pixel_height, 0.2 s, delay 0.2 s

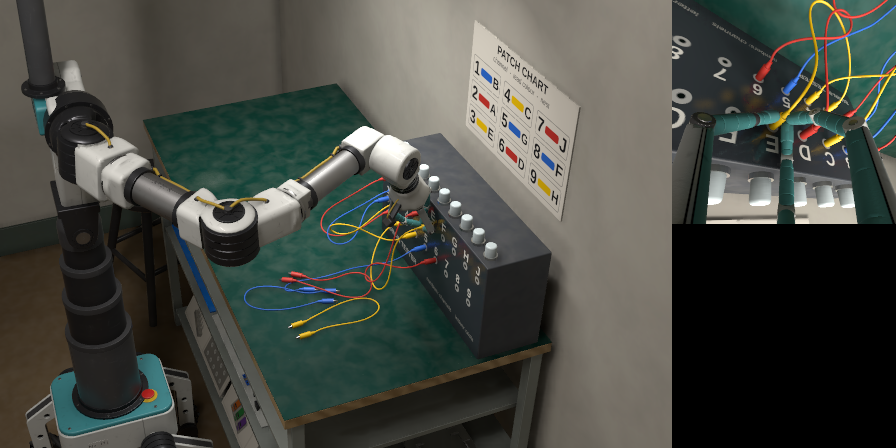R 188 1287 1755, 25 86 45, -48 -30 83, 6, tips 0 -12 197, 6 6 198, -4 7 198. Base. Camera 1489, 0 59 81, 100 0 0

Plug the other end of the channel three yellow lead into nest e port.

R420223203500500500512t500492500i508504500m492504500 B500500500
